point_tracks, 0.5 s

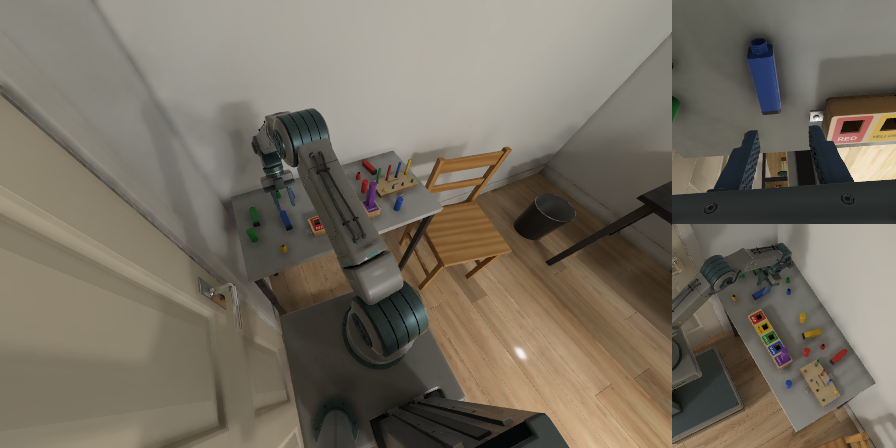R -190 -72 869, 20 85 48, 91 -35 23, 44. Base. Head -19 55. Camera 774, 0 -57 -82
0: (274.5, 173.6, 0.811)
1: (276.7, 206.7, 0.861)
2: (292.9, 201.2, 0.876)
base: (0.000, 0.000, 0.000)
head: (-0.330, 0.966)

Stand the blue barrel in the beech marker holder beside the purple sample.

0: (269.6, 177.7, 0.849)
1: (272.4, 209.4, 0.896)
2: (287.9, 203.9, 0.912)
